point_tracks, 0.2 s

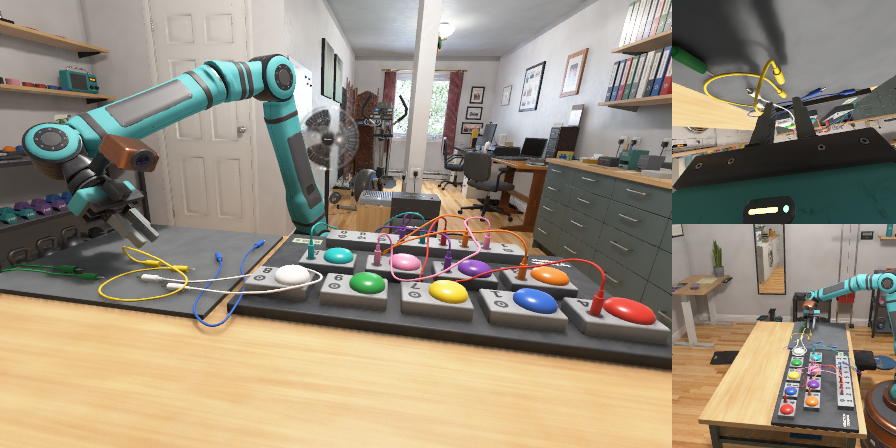R -369 26 626, 68 72 8, 19 -28 94, 25. Base. Camera 289, 3 -96 -29
0: (97.7, 191.2, 0.616)
1: (135.1, 240.5, 0.605)
2: (152.2, 233.1, 0.647)
base: (0.000, 0.000, 0.000)

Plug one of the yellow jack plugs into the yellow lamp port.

0: (101.0, 208.6, 0.624)
1: (139.1, 257.2, 0.615)
2: (155.2, 248.8, 0.657)
